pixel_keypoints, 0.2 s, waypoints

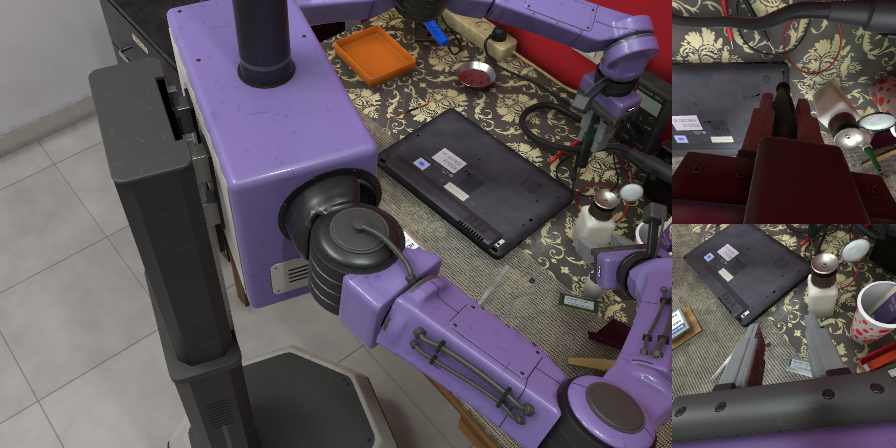R 411 34 1150, -8 -27 96, 99 -8 6, 42. L 460 -152 1324, 0 64 77, 49 67 -55, 23. Base. Camera 1096, -1 -63 -78

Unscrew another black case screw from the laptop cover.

R797569500 L769294503756374510746369496 B500500500
